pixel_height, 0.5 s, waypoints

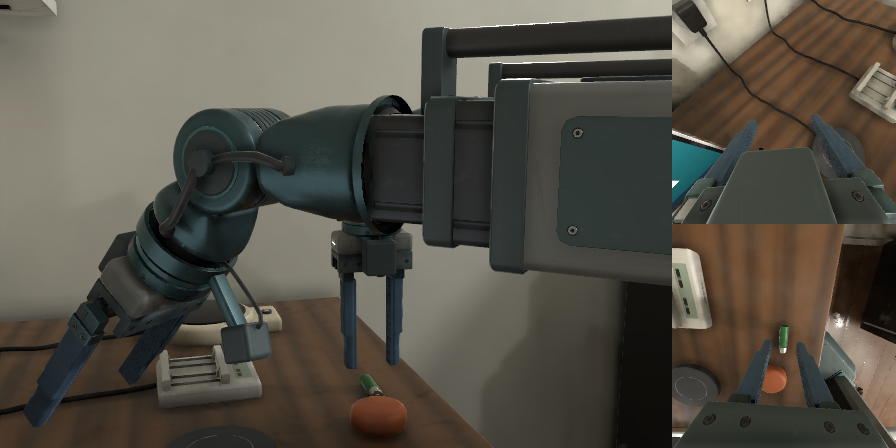R 38 271 735, 1 100 -1, 98 0 22, 36. L -192 215 515, -56 77 32, 49 0 87, 80. Camera 316, 0 17 99, 100 0 0

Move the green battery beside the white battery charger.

R370380015 L093422071
